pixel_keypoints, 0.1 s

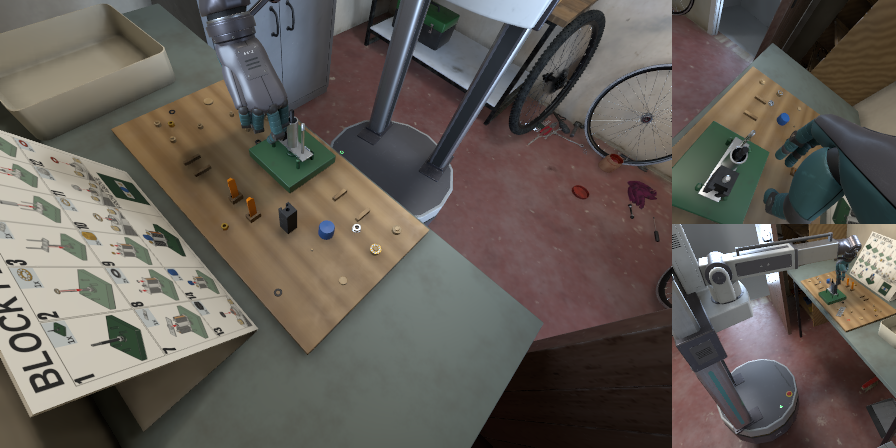R -119 -172 527, -18 39 90, 57 79 -22, 37, tips 15 22 122, 24 73 123, 6 73 123, -9 31 79, -18 32 70. Base. Camera 1325, 11 -49 -86

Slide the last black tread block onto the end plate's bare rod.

R438281486421350477449382494t500500500i500500500m500500500r500500499l500500500 B500500500
